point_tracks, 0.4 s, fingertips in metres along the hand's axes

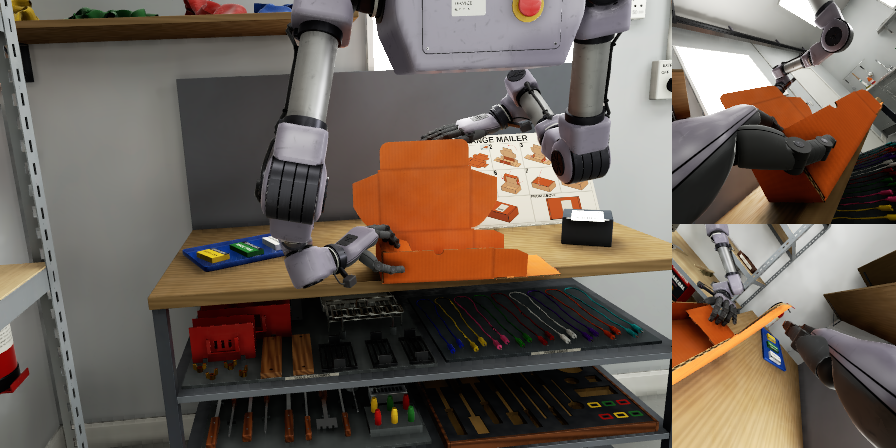R 315 -162 1404, -34 85 40, -93 -25 -25, 29, tips 55 104 74, 30 143 97, 5 153 102, -20 145 98, -44 122 86. L 116 76 1237, 63 39 67, -41 90 -14, 38, tips 76 -30 107, 24 -80 125, 5 -85 125, -14 -86 122, -39 -101 104. Base. Camera 1214, -4 -97 -23
0: (477.2, 117.1, 1.356)
1: (464.9, 162.9, 1.410)
2: (448.3, 157.6, 1.398)
3 thumb: (0.055, 0.104, 0.074)
4 index: (0.030, 0.143, 0.097)
5 middle: (0.005, 0.153, 0.102)
6 ring: (-0.020, 0.145, 0.098)
7 little: (-0.044, 0.122, 0.086)
10: (353.9, 236.5, 1.157)
11: (380.9, 268.0, 1.233)
12: (391.0, 244.8, 1.241)
13 thumb: (0.076, -0.030, 0.107)
14 index: (0.024, -0.080, 0.125)
15 middle: (0.005, -0.085, 0.125)
16 ring: (-0.014, -0.086, 0.122)
17 little: (-0.039, -0.101, 0.104)
base: (0.000, 0.000, 0.000)

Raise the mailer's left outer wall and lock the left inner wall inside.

0: (485.5, 99.7, 1.298)
1: (472.0, 148.3, 1.350)
2: (454.8, 142.4, 1.338)
3 thumb: (0.055, 0.105, 0.074)
6 ring: (-0.020, 0.145, 0.097)
7 little: (-0.044, 0.121, 0.086)
10: (351.9, 235.0, 1.163)
11: (380.2, 267.6, 1.234)
12: (390.9, 246.7, 1.240)
13 thumb: (0.078, -0.031, 0.106)
14 index: (0.024, -0.077, 0.125)
15 middle: (0.005, -0.083, 0.126)
16 ring: (-0.013, -0.079, 0.121)
17 little: (-0.040, -0.102, 0.104)
